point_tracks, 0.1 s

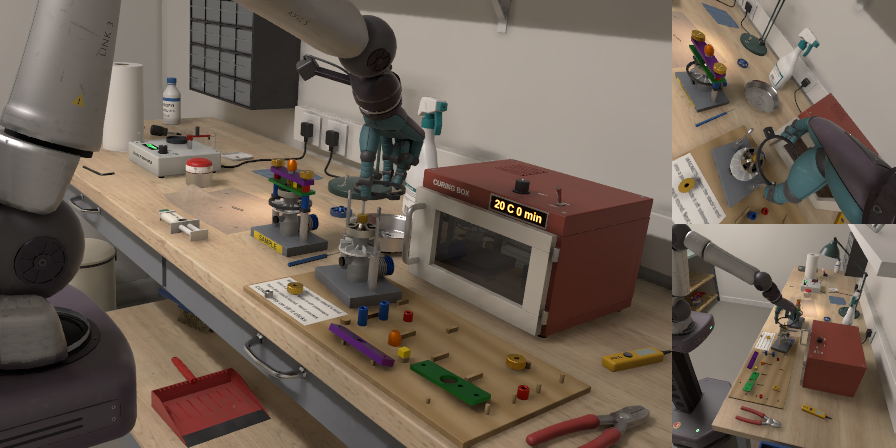R 66 -58 1067, -7 95 30, 48 -24 85, 75, tips 16 2 124, 23 92 125, 6 92 125, -10 42 56, -22 42 51. Base. Camera 456, 7 -95 -31
0: (385.9, 104.0, 1.031)
1: (364.9, 190.6, 1.027)
2: (391.9, 178.4, 1.108)
3: (0.016, 0.002, 0.124)
4: (0.023, 0.092, 0.125)
5: (0.006, 0.092, 0.125)
6: (-0.010, 0.042, 0.056)
7: (-0.022, 0.042, 0.051)
base: (0.000, 0.000, 0.000)

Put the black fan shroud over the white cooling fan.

0: (377.9, 108.6, 1.048)
1: (360.6, 193.0, 1.050)
2: (380.3, 182.1, 1.120)
3: (0.015, 0.014, 0.125)
4: (0.023, 0.086, 0.126)
5: (0.006, 0.086, 0.125)
6: (-0.011, 0.042, 0.057)
